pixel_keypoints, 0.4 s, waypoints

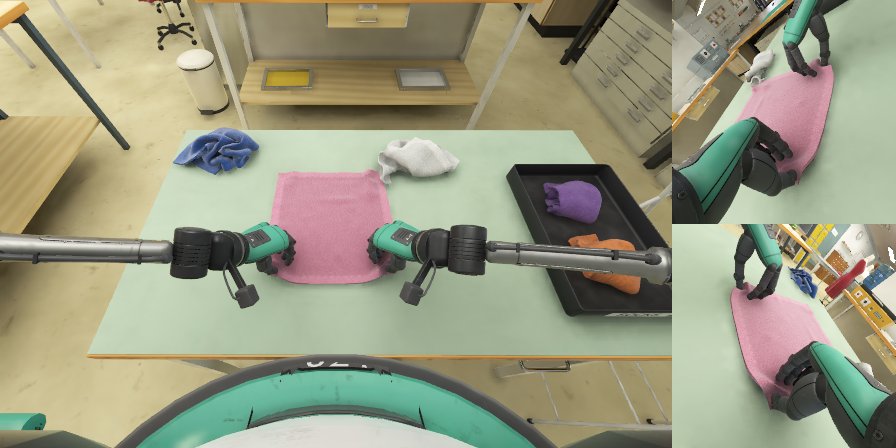R 99 81 606, -4 51 86, -71 -62 33, 18, tips 15 27 124, 21 59 126, 4 61 125, -12 63 121, -28 62 109. L -117 84 604, 4 51 86, -71 62 -33, 18, tips 15 -26 125, 21 -58 126, 4 -62 126, -13 -61 122, -28 -61 109. Base. Head 0 54. Camera 1371, 0 -54 -84

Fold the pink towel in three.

R554513508546556513539547502t500508500i500489499m500492500r500492500l500492500 L433518509444560515451551504t500490500i500511498m500510500r500509500l500508500 B500500500
